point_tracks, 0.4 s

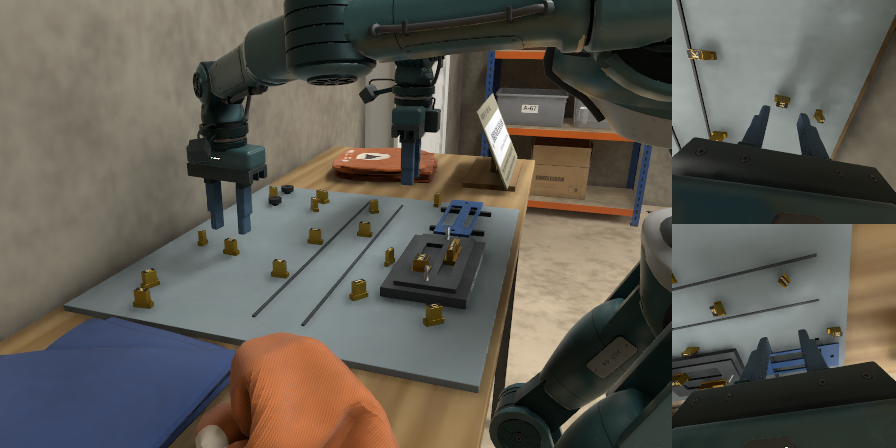R 129 -86 1015, 1 94 33, 32 -32 89, 40. L -161 -2 893, 0 94 35, -90 -15 41, 39. Base. Camera 355, -1 -94 -34
0: (412.0, 103.5, 0.975)
1: (405.8, 177.7, 0.988)
2: (412.8, 169.4, 1.042)
10: (224.2, 144.5, 0.851)
11: (214.0, 219.0, 0.905)
12: (245.9, 224.8, 0.881)
base: (0.000, 0.000, 0.000)

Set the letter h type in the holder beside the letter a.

0: (409.1, 102.0, 0.992)
1: (401.2, 174.9, 1.007)
2: (412.2, 166.9, 1.058)
10: (224.2, 144.4, 0.851)
11: (213.9, 218.9, 0.905)
12: (245.8, 224.7, 0.881)
